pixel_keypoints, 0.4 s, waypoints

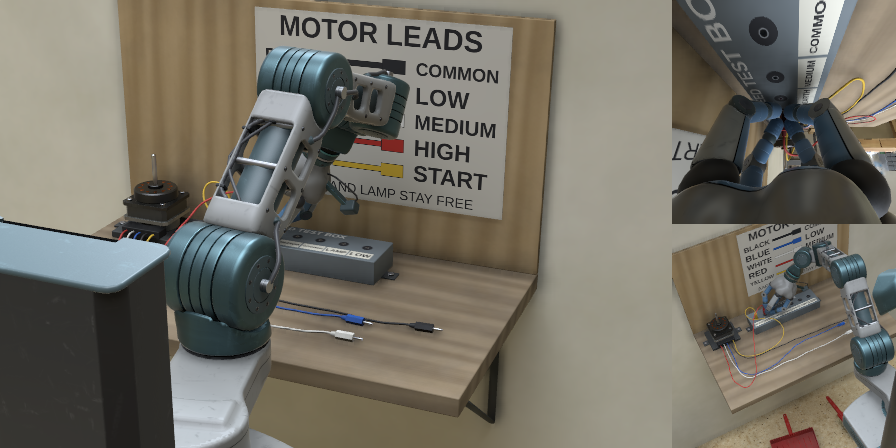R -117 -10 1806, -54 62 57, -83 -27 -49, 13, tips 0 -18 157, 13 0 157, 0 14 159, -14 0 158. Camera 719, 0 -93 -37

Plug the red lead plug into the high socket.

R446391505440486502406478499t500490501i515500501m500514498r488500499
